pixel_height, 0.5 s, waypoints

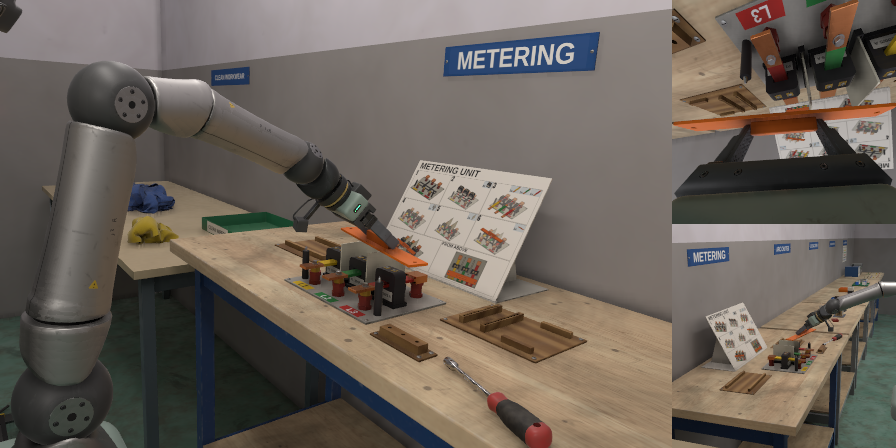R 96 233 1013, 69 65 32, -41 -2 91, 89. Base. Camera 385, 1 21 98, 100 -4 0

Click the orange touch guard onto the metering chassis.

R339240124499478500490
